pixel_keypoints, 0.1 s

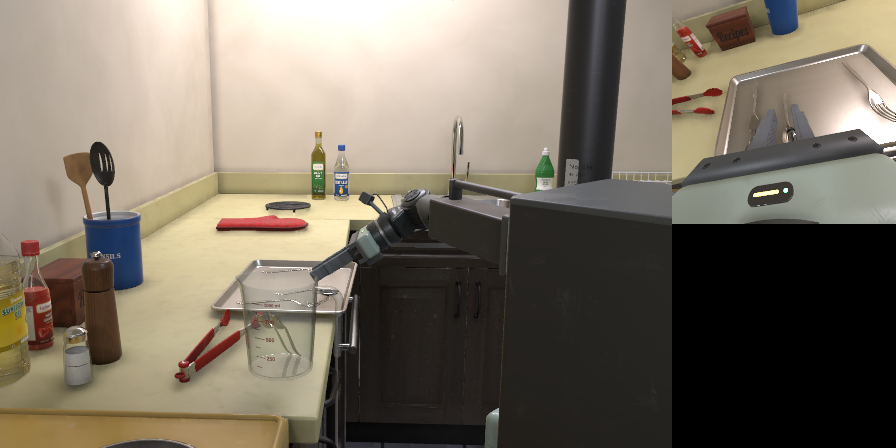R -38 103 1323, -83 53 19, 10 -19 98, 26. Camera 410, 0 -98 -19

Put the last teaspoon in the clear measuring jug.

R528533501480581501483571501
